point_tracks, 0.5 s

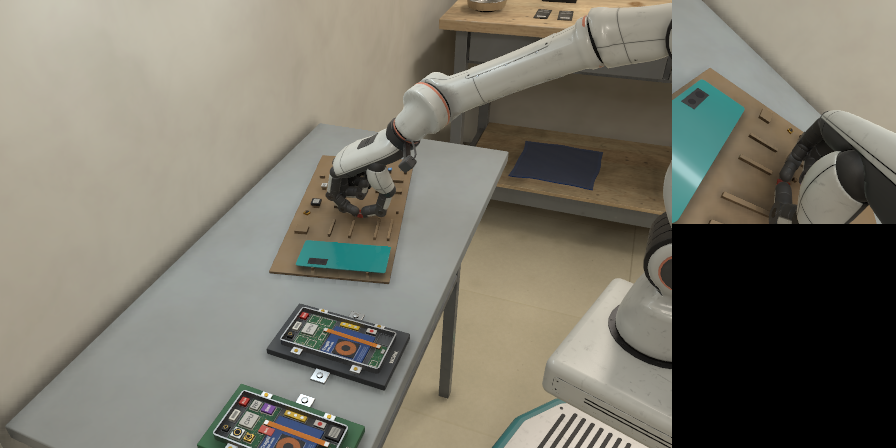R 50 -18 1238, 6 77 63, -94 -17 30, 0, tips 24 54 155, 26 78 157, 9 62 99, -14 57 89, -30 56 80. Base. Camera 706, -5 -82 -57
0: (357.5, 164.5, 1.162)
1: (364.7, 214.8, 1.235)
2: (355.2, 213.2, 1.241)
3: (0.024, 0.054, 0.155)
4: (0.026, 0.078, 0.157)
5: (0.009, 0.062, 0.099)
6: (-0.014, 0.057, 0.089)
7: (-0.030, 0.056, 0.080)
base: (0.000, 0.000, 0.000)

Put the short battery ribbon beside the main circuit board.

0: (354.8, 159.3, 1.121)
1: (361.6, 211.9, 1.194)
2: (351.4, 211.3, 1.197)
3: (0.024, 0.058, 0.153)
4: (0.026, 0.076, 0.156)
5: (0.009, 0.062, 0.097)
6: (-0.014, 0.058, 0.087)
7: (-0.030, 0.057, 0.079)
